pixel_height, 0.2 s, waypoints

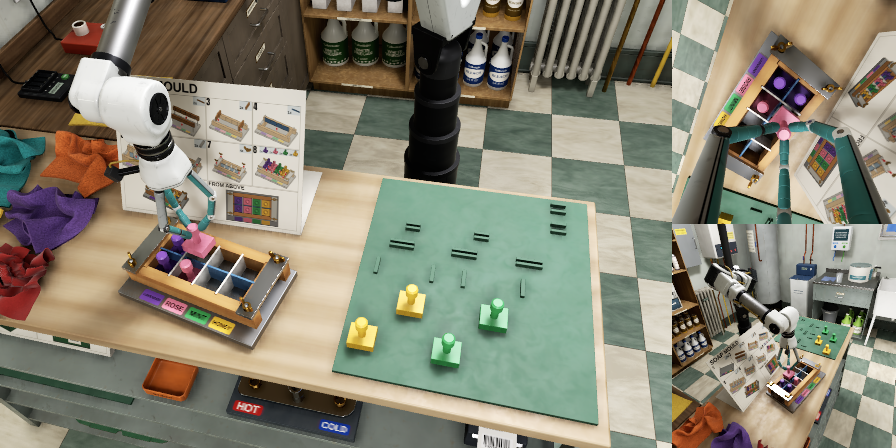R -322 784 663, 0 100 2, 30 -2 95, 16, tips 0 -14 199, 12 7 199, -14 8 199. Base. Camera 914, -5 76 64, 100 6 0

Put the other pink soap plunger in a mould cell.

R191228127500500500484t500512497i480490492m520491492 B500500500
